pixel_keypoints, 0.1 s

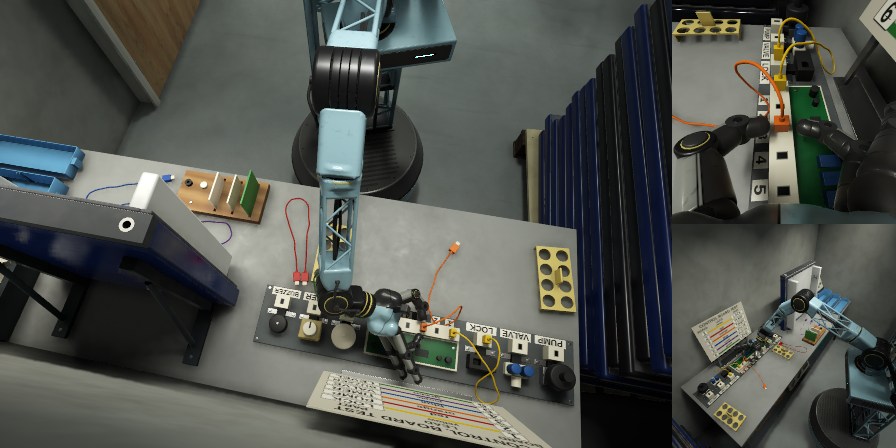R 224 268 1044, 83 40 40, -27 90 -35, 32, tips 0 -30 157, 30 125 156, 0 25 160, -30 122 159. Base. Camera 1140, -3 -37 -93

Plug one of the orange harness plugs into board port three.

R549633502587637503583670500t500500501i500500500m500503500r500503497 B500500500
